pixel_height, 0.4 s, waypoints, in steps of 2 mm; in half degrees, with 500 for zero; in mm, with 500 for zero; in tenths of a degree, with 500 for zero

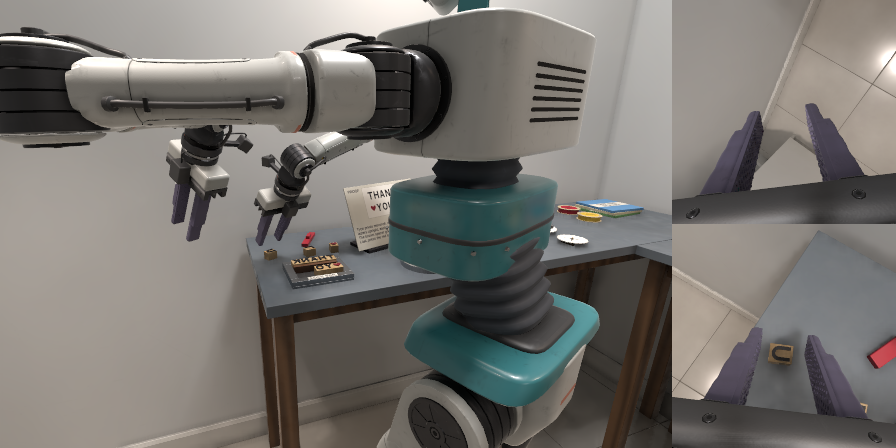R -181 314 923, -37 83 41, 74 0 67, 46. L -310 217 714, -38 87 30, 69 49 -54, 46. Base. Camera 1174, 0 29 96, 100 1 0

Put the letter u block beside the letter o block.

R269248414501500501500 L185225479 B500500500
